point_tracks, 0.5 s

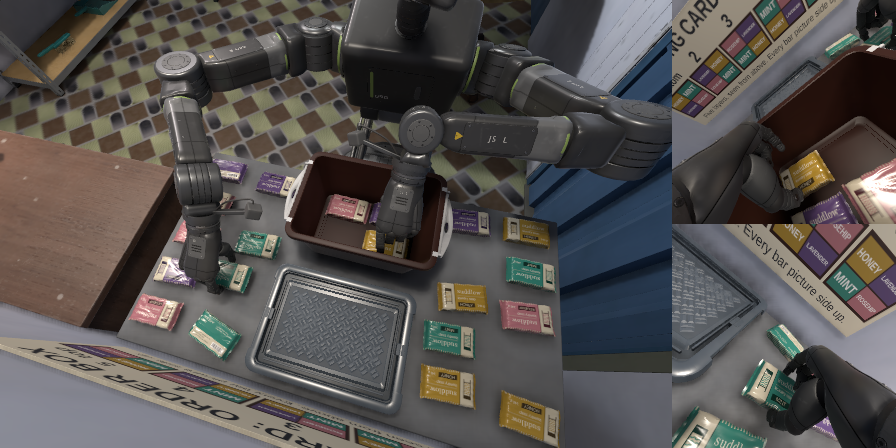R -240 108 651, 4 42 91, -24 88 -40, 34, tips 15 13 124, 15 80 125, 6 44 70, -10 40 62, -21 40 56. L 102 18 622, 4 43 90, 27 -88 40, 40, tips 16 -9 124, 15 -84 125, 7 -44 65, -10 -42 58, -22 -41 51. Base. Camera 666, -4 -42 -90
0: (199.6, 254.5, 0.542)
1: (229.2, 261.1, 0.662)
2: (219.5, 284.6, 0.640)
3: (0.015, 0.013, 0.124)
4: (0.015, 0.080, 0.125)
5: (0.006, 0.044, 0.070)
6: (-0.010, 0.040, 0.062)
7: (-0.021, 0.040, 0.056)
10: (391.6, 203.7, 0.514)
11: (387.0, 219.2, 0.634)
12: (381.1, 245.0, 0.610)
13: (0.016, -0.009, 0.124)
14: (0.015, -0.084, 0.125)
15: (0.007, -0.044, 0.065)
16: (-0.010, -0.042, 0.058)
17: (-0.022, -0.041, 0.051)
base: (0.000, 0.000, 0.000)

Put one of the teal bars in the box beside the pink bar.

0: (183.6, 228.7, 0.455)
1: (219.4, 245.5, 0.571)
2: (211.1, 264.5, 0.556)
3: (0.017, 0.040, 0.119)
4: (0.018, 0.053, 0.119)
5: (0.006, 0.044, 0.065)
6: (-0.010, 0.040, 0.059)
7: (-0.021, 0.040, 0.053)
10: (439.8, 197.0, 0.425)
11: (423.3, 214.9, 0.546)
12: (419.1, 244.6, 0.523)
13: (0.015, -0.009, 0.124)
14: (0.015, -0.083, 0.125)
15: (0.007, -0.043, 0.074)
16: (-0.010, -0.040, 0.065)
17: (-0.021, -0.039, 0.060)
